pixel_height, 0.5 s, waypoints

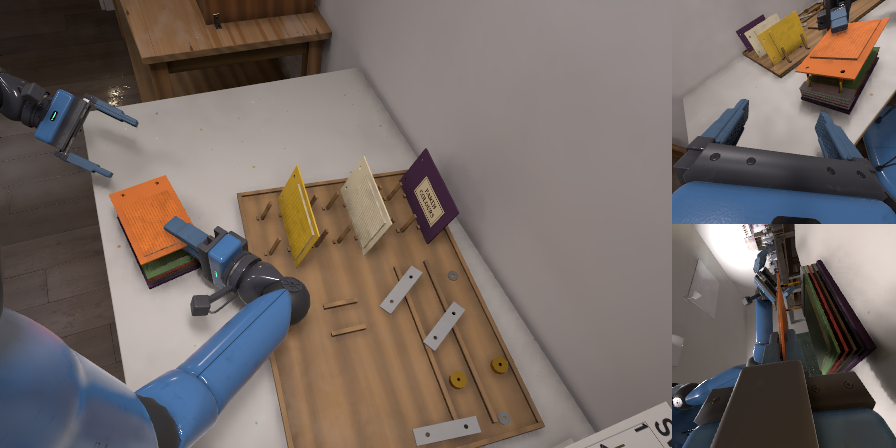R -187 677 450, -84 2 54, 1 100 -2, 11. L -324 677 623, 91 37 -18, -36 49 -79, 94. Base. Camera 758, 9 81 58, 99 -11 0

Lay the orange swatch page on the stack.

R176230075496501497489 L117145082 B500500500
